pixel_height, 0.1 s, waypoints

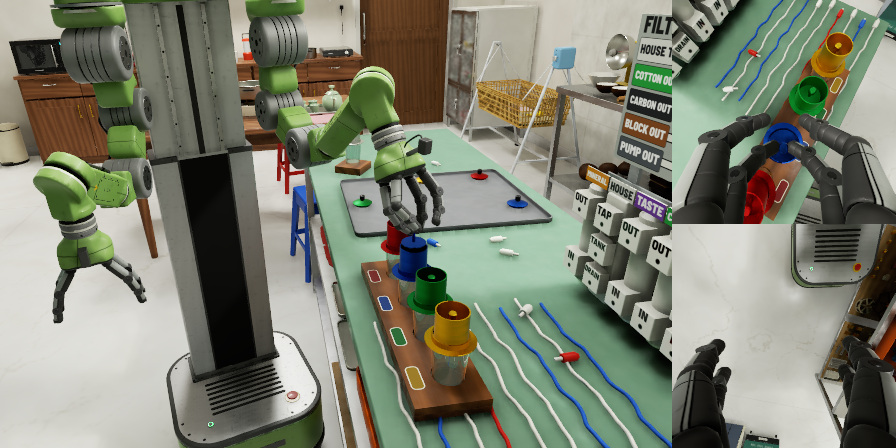R -478 519 798, 0 100 0, 92 0 40, 126, tips 18 -74 147, 18 74 147, -18 74 147, -18 -74 147. L 135 380 803, 30 86 -40, -80 0 -60, 30, tips 19 23 147, 18 -23 146, -18 -12 148, -18 12 148. Base. Camera 579, -2 42 91, 100 4 0

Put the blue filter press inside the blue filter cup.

R100301060500500500500 L419225195500499500499i500500500m500518492r500482492 B500500500
